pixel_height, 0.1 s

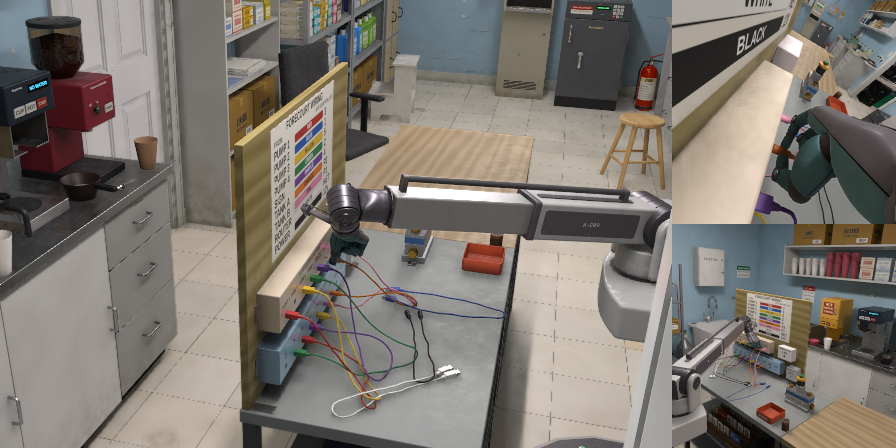R 21 847 1722, -20 98 4, 41 5 91, 0, tips 17 37 105, 22 56 103, 7 32 69, -8 29 63, -17 31 56. Base. Camera 1028, 1 40 92, 100 -2 0

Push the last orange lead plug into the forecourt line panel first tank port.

R335262181500500500501t502509493i499492495m500501501r500501500l501500501 B500500500
